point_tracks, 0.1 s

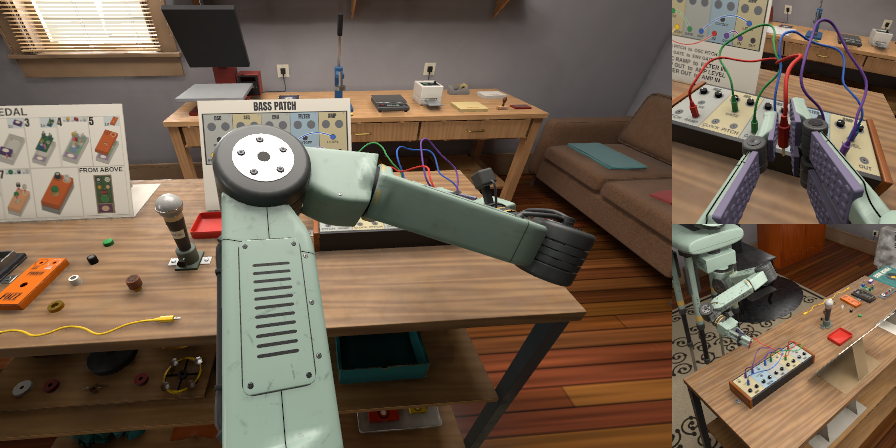R 203 -45 607, -27 -32 91, 95 -26 19, 10. Base. Head -4 36. Camera 1336, 0 -81 -59
0: (480.3, 219.0, 0.498)
1: (430.8, 202.3, 0.604)
2: (444.2, 198.5, 0.610)
base: (0.000, 0.000, 0.000)
head: (-0.070, 0.628)

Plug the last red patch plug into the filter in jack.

0: (469.4, 222.7, 0.546)
1: (429.6, 198.3, 0.647)
2: (438.2, 196.8, 0.651)
